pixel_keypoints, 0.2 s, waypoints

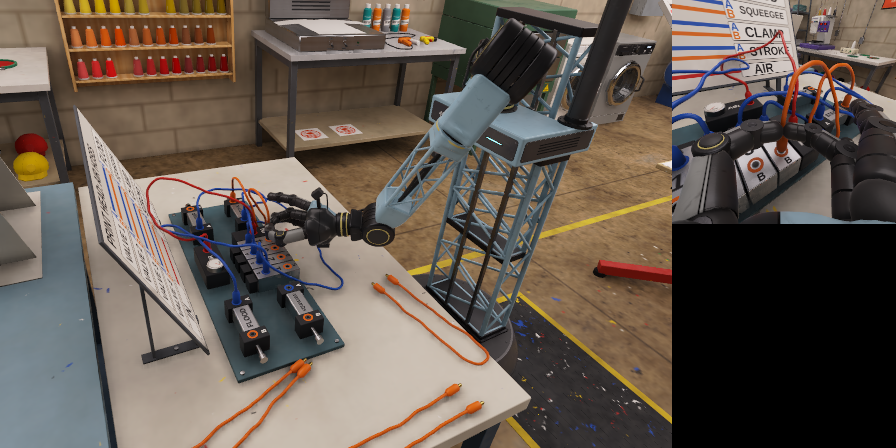R -171 3 1179, -99 1 15, 12 -53 84, 0, tips 0 -13 158, 30 94 177, 0 8 160, -30 94 176. Base. Camera 746, 8 -84 -54

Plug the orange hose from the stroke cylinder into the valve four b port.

R478503502430508499432499504t500510494i500501499m500485491r500499500 B500500500
